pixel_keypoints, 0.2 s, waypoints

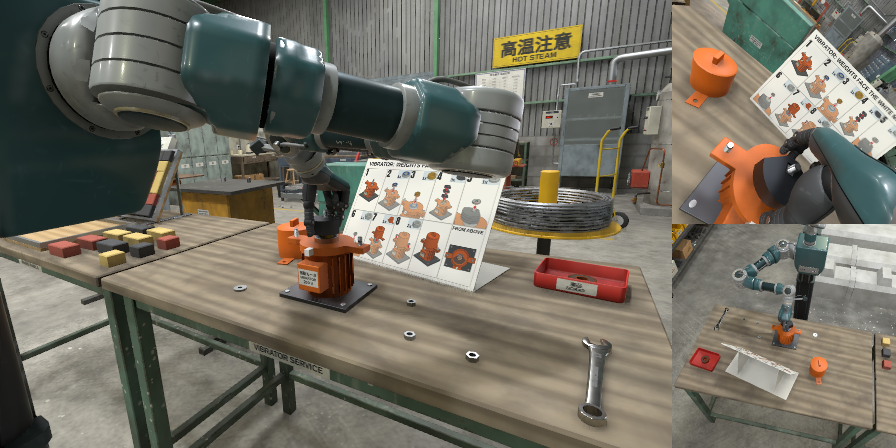R -26 2 788, 4 97 24, 54 -22 81, 75, tips 15 2 125, 24 91 126, 7 91 126, -10 41 61, -22 40 55. Base. Camera 1190, -4 -97 -23

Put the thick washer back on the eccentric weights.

R484409499474503502498489495t500501500i500500500m500500500r500500501l501500502 B500500500
